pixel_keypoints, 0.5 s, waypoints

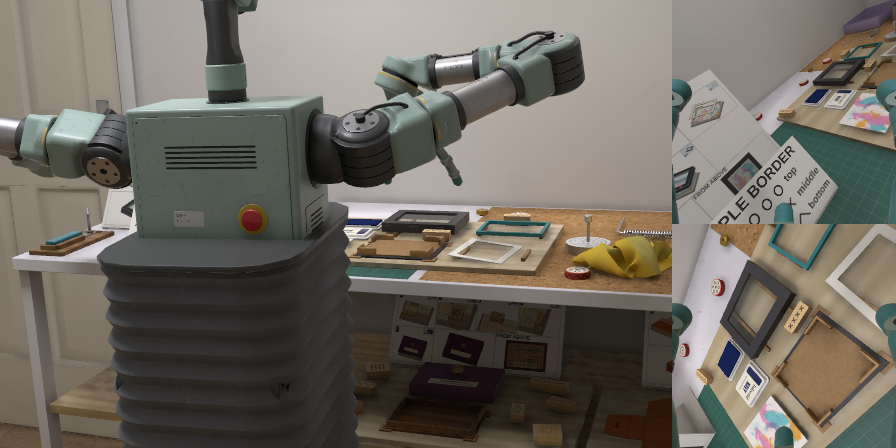R 179 -121 1907, 27 60 75, -24 80 -56, 142, tips 0 -82 147, 71 41 147, -71 41 147. L -369 -151 2018, 89 -5 45, 45 6 -89, 142, tips 0 82 147, 71 -41 147, -71 -41 147. Base. Camera 1313, -5 -97 -22

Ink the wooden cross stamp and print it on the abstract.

R582379531598401525587475534t500516500i482490500m518490500 L269393500 B500500500
